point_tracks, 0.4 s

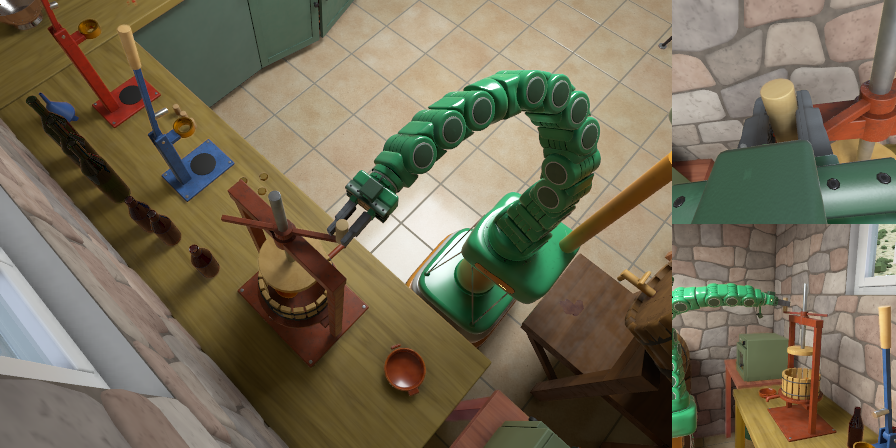R 7 19 871, -65 75 -16, -76 -60 26, 24. Camera 2294, 0 -40 -92
0: (378.5, 186.8, 0.890)
1: (347.6, 239.9, 0.865)
2: (330.2, 226.0, 0.876)

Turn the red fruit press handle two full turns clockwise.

0: (358.6, 216.4, 0.865)
1: (327.4, 272.3, 0.839)
2: (310.8, 259.4, 0.849)
